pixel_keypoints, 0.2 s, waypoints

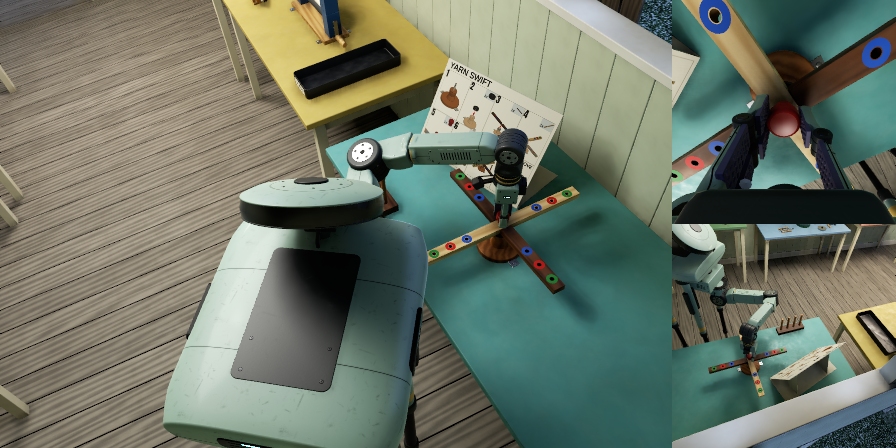R 446 -21 1515, 14 64 75, -17 76 -62, 31. Base. Camera 1317, -14 -64 -75

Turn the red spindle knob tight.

R668442499660475502670500496 B500500500
